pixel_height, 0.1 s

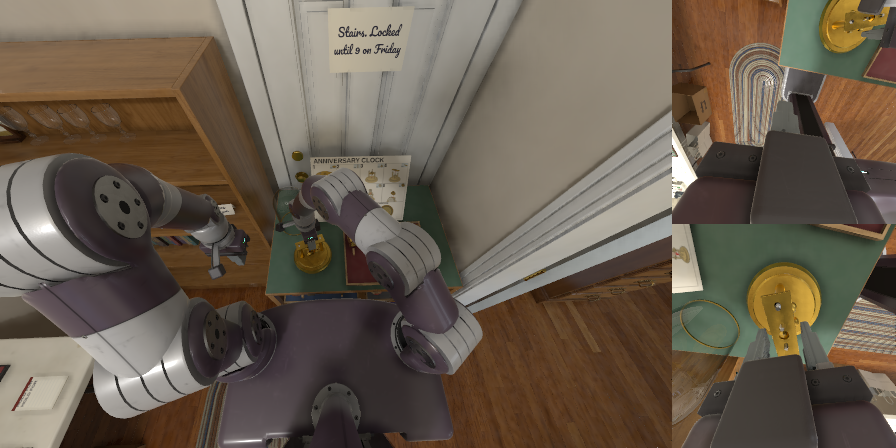R -110 770 410, 0 100 0, 37 0 -93, 46. L -272 577 252, 0 100 1, 100 0 3, 0. Base. Camera 902, -1 84 54, 100 1 0

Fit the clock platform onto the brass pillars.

R309240132500500500499 L240258325500500500501 B500500500
